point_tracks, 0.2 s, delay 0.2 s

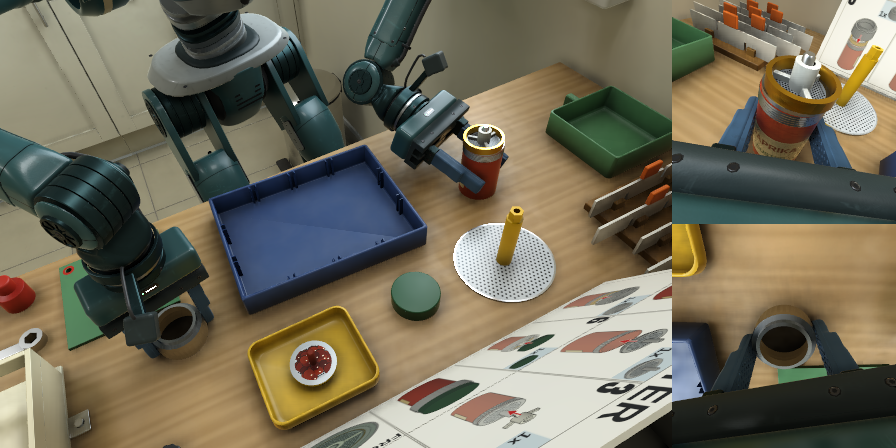R -182 119 555, 10 65 75, -79 51 -34, 59. L 201 -73 650, 74 63 -24, -66 61 -44, 50. Camera 496, -10 -66 -75
0: (132.8, 265.1, 0.465)
1: (206.7, 307.1, 0.568)
2: (144.4, 347.4, 0.541)
10: (415.3, 117.6, 0.679)
11: (470.8, 184.1, 0.635)
12: (498.3, 154.7, 0.666)

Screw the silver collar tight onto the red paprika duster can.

0: (124.7, 219.5, 0.428)
1: (200.0, 275.4, 0.530)
2: (145.5, 312.8, 0.505)
10: (415.3, 117.6, 0.679)
11: (473.3, 181.2, 0.638)
12: (496.0, 157.1, 0.663)
